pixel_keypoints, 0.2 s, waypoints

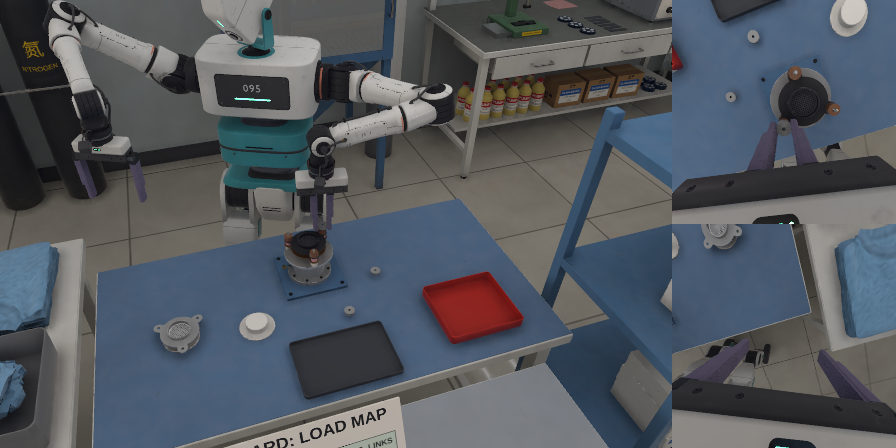R -575 -78 1423, 0 77 63, -99 -8 10, 128. L -37 2 1456, 0 77 64, -99 8 -10, 25. Base. Camera 1068, 0 -77 -63

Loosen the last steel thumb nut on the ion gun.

R270397500 L485446500482501498489497501 B500500500
